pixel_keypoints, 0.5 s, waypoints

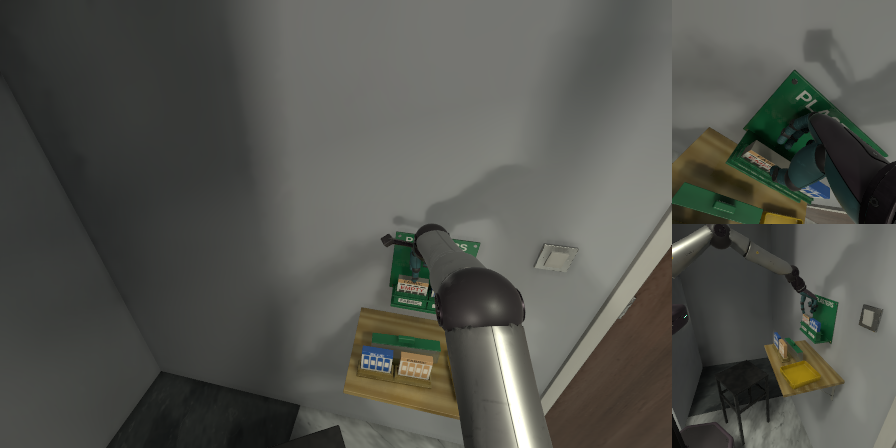R 231 142 958, 1 82 57, 22 -56 80, 34, tips 15 22 124, 24 72 125, 6 71 125, -10 40 66, -21 39 59. Base. Camera 1787, 0 -82 -57

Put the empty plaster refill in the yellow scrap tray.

R581540527575594529575579521t500505500i500496500m500495500r500500500l500500500 B500500500
